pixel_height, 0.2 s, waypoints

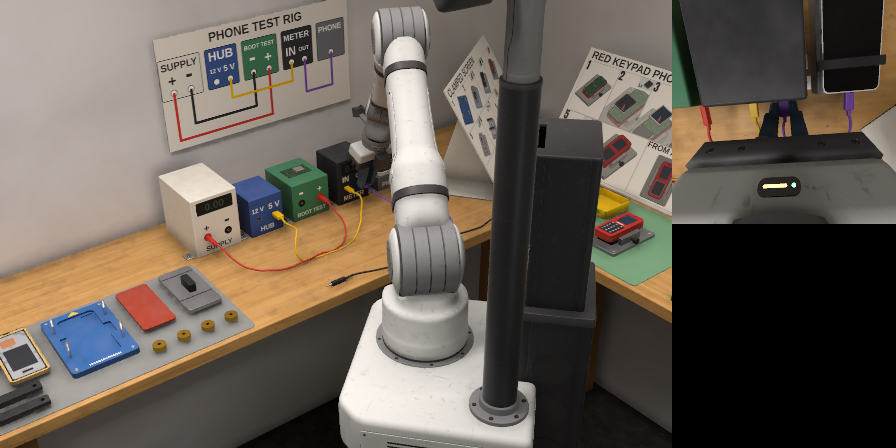R 30 924 1802, -20 94 29, 82 0 57, 15. Base. Camera 976, -2 50 87, 100 4 0

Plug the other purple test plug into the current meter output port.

R365180053500500500512 B500500500
